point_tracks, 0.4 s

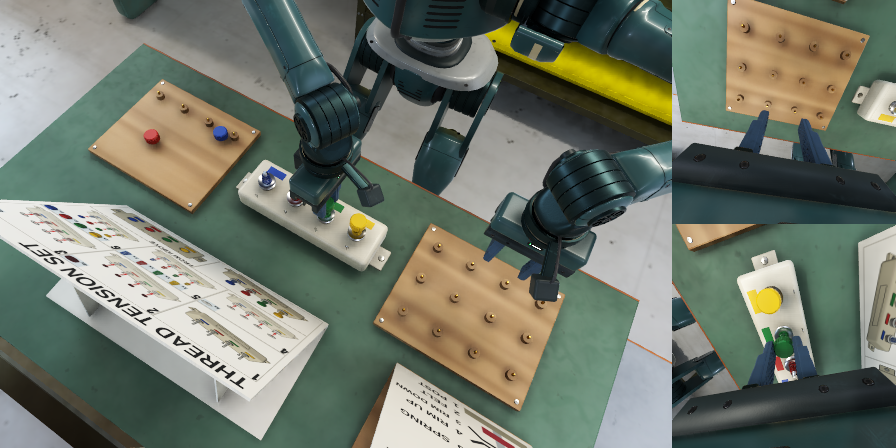R -16 -34 694, -3 43 90, -56 74 -37, 25. L 245 54 622, -3 43 90, -85 -48 20, 42. Base. Camera 706, 3 -44 -90
0: (325.3, 158.5, 0.586)
1: (332.7, 191.3, 0.702)
2: (316.7, 211.6, 0.686)
10: (546.6, 225.0, 0.514)
11: (487.2, 249.9, 0.629)
12: (528.1, 271.9, 0.616)
base: (0.000, 0.000, 0.000)

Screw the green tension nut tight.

0: (325.9, 157.9, 0.584)
1: (333.5, 186.5, 0.704)
2: (316.8, 216.1, 0.680)
10: (546.9, 225.0, 0.514)
11: (487.4, 249.9, 0.629)
12: (528.3, 271.8, 0.616)
